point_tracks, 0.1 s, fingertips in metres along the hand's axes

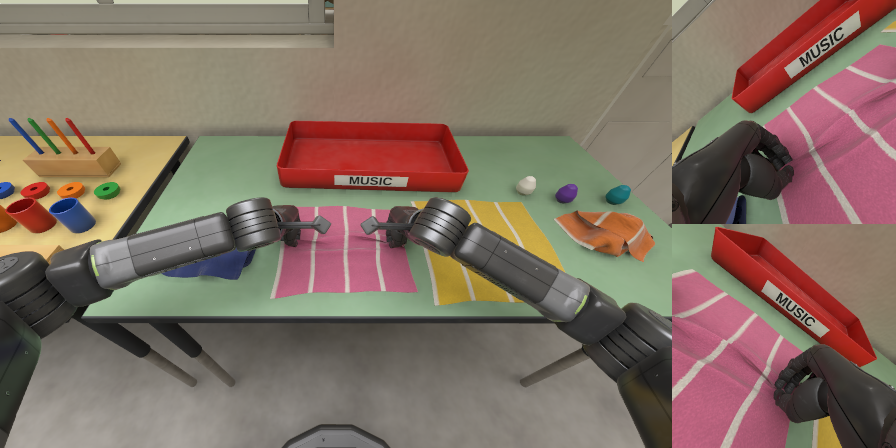R 132 43 635, -5 62 78, 0 -78 62, 0, tips 17 43 122, 21 57 124, 4 57 124, -12 54 122, -27 55 109. L -98 41 639, 6 62 78, -3 78 -62, 0, tips 16 -43 122, 21 -57 125, 4 -57 124, -12 -54 121, -28 -56 109. Base. Head 0 40. Camera 512, 0 -68 -74
0: (405.2, 207.1, 0.541)
1: (392.6, 245.0, 0.629)
2: (391.5, 237.9, 0.642)
3 thumb: (0.017, 0.043, 0.122)
4 index: (0.021, 0.057, 0.124)
5 middle: (0.004, 0.057, 0.124)
6 ring: (-0.012, 0.054, 0.122)
7 little: (-0.027, 0.055, 0.109)
10: (282.6, 205.9, 0.545)
11: (292.6, 244.0, 0.632)
12: (293.6, 236.9, 0.645)
13 thumb: (0.016, -0.043, 0.122)
14 index: (0.021, -0.057, 0.125)
15 middle: (0.004, -0.057, 0.124)
16 ring: (-0.012, -0.054, 0.121)
17 little: (-0.028, -0.056, 0.109)
base: (0.000, 0.000, 0.000)
head: (0.001, 0.698)

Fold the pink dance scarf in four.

0: (405.3, 206.3, 0.540)
1: (392.8, 244.5, 0.628)
2: (391.6, 237.4, 0.640)
3 thumb: (0.016, 0.048, 0.120)
4 index: (0.021, 0.051, 0.122)
5 middle: (0.004, 0.055, 0.123)
10: (282.2, 205.5, 0.544)
11: (292.2, 243.7, 0.631)
12: (293.3, 236.7, 0.644)
13 thumb: (0.017, -0.048, 0.119)
14 index: (0.020, -0.053, 0.123)
15 middle: (0.004, -0.056, 0.124)
